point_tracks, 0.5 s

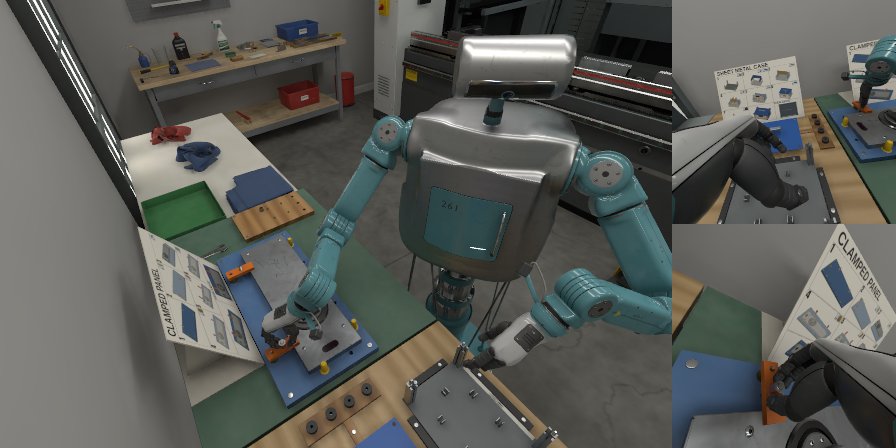R -134 300 866, 7 76 65, -100 2 8, 19, tips 17 30 124, 24 64 126, 7 65 126. L 283 255 684, -32 46 83, 65 -53 54, 37, tips 15 -11 124, 15 -82 126, 6 -44 74. Base. Camera 828, -7 -76 -65
0: (273.8, 313.0, 0.789)
1: (290.1, 340.7, 0.865)
2: (275.0, 340.6, 0.868)
3: (0.017, 0.030, 0.124)
4: (0.024, 0.064, 0.126)
5: (0.007, 0.065, 0.126)
10: (521.4, 338.7, 0.585)
11: (481.4, 339.3, 0.700)
12: (469.4, 360.0, 0.669)
13: (0.015, -0.011, 0.124)
14: (0.015, -0.082, 0.126)
15: (0.006, -0.044, 0.074)
base: (0.000, 0.000, 0.000)

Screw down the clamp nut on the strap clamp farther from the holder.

0: (274.3, 312.8, 0.789)
1: (287.5, 333.1, 0.882)
2: (278.5, 347.7, 0.852)
3: (0.016, 0.027, 0.124)
4: (0.023, 0.067, 0.126)
5: (0.007, 0.066, 0.126)
10: (521.6, 338.8, 0.585)
11: (481.7, 339.4, 0.700)
12: (469.6, 360.2, 0.668)
14: (0.016, -0.081, 0.126)
15: (0.006, -0.044, 0.075)
